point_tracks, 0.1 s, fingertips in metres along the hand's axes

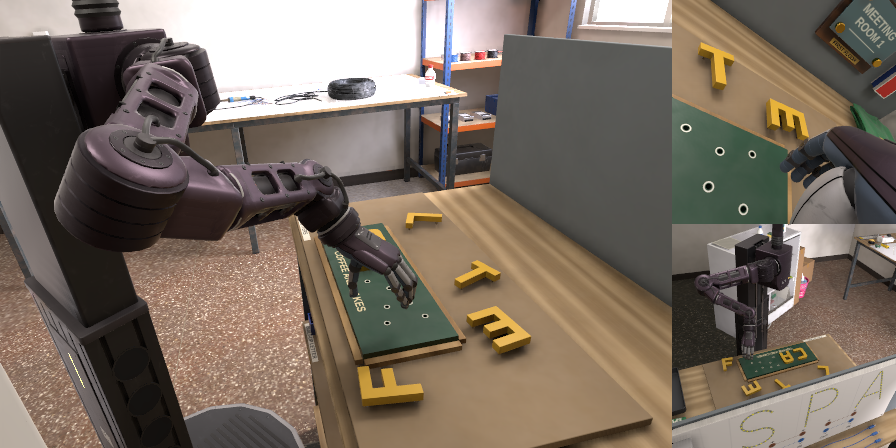R 67 105 664, 7 89 45, 98 3 -21, 66, tips 13 0 105, 17 79 106, 3 79 105, -11 79 102, -23 80 90. Base. Camera 1341, -7 -89 -45
0: (376.7, 221.6, 0.610)
1: (350.8, 289.6, 0.673)
2: (407.1, 293.3, 0.655)
3 thumb: (0.013, 0.000, 0.105)
4 index: (0.017, 0.079, 0.106)
5 middle: (0.003, 0.079, 0.105)
6 ring: (-0.011, 0.079, 0.102)
7 little: (-0.023, 0.080, 0.090)
base: (0.000, 0.000, 0.000)

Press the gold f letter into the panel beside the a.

0: (379.1, 232.1, 0.583)
1: (354.9, 296.4, 0.657)
2: (408.7, 311.9, 0.616)
3 thumb: (0.012, -0.001, 0.105)
5 middle: (0.003, 0.078, 0.105)
